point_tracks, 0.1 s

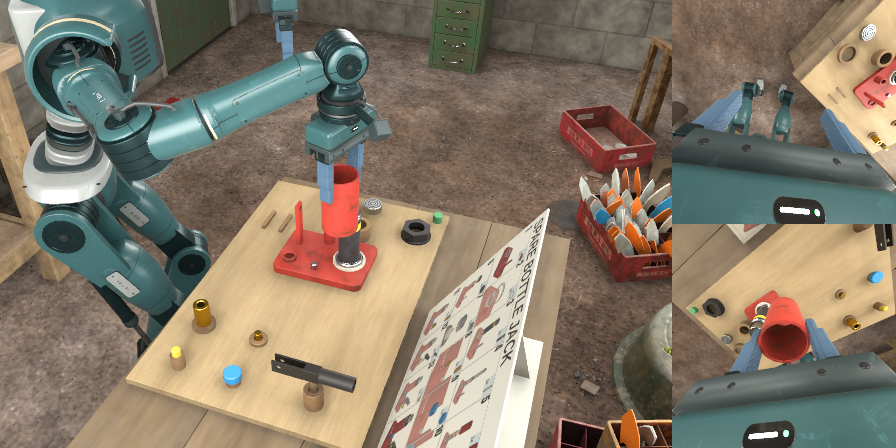R 7 -61 1030, 0 79 61, -62 48 -62, 58. L -104 -357 1348, 0 79 61, 17 60 -78, 110. Base. Camera 828, 0 -79 -61
0: (340.2, 114.3, 0.958)
1: (355.0, 172.8, 1.055)
2: (323.7, 195.0, 1.006)
10: (280.6, -13.4, 1.275)
11: (287.1, 59.7, 1.297)
12: (280.0, 34.1, 1.399)
base: (0.000, 0.000, 0.000)

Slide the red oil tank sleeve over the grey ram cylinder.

0: (346.8, 87.8, 0.980)
1: (354.7, 148.4, 1.075)
2: (336.8, 167.2, 1.031)
10: (280.4, -13.6, 1.275)
11: (287.0, 59.6, 1.298)
12: (279.9, 34.1, 1.399)
